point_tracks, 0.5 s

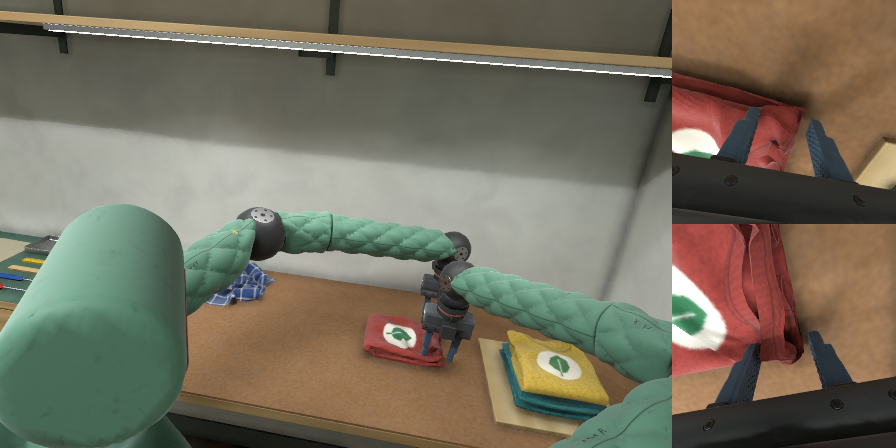R 244 309 1077, -14 89 44, 97 21 -11, 50. L 265 262 1202, -17 95 24, 97 20 -12, 50. Base. Camera 680, 7 -93 -35
0: (449.2, 311.7, 1.024)
1: (422.1, 348.3, 1.081)
2: (451.3, 355.4, 1.073)
10: (444.5, 279.3, 1.173)
11: (447.2, 323.8, 1.198)
12: (421.2, 317.8, 1.206)
base: (0.000, 0.000, 0.000)

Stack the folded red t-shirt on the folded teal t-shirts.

0: (448.1, 317.1, 1.029)
1: (421.1, 353.3, 1.085)
2: (450.2, 360.4, 1.077)
10: (443.8, 284.6, 1.178)
11: (446.5, 328.8, 1.203)
12: (420.6, 322.8, 1.211)
